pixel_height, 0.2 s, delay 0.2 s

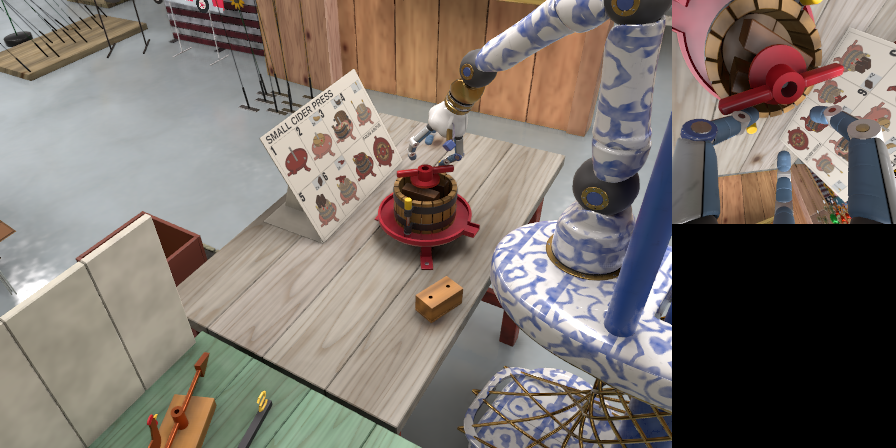R 162 709 1136, -34 91 25, -73 -42 54, 67, tips 0 -41 146, 36 20 147, -36 21 147. Base. Camera 914, -5 62 78, 100 8 0

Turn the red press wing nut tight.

R421169203500500499502t500498500i500500500m500500500 B500500500
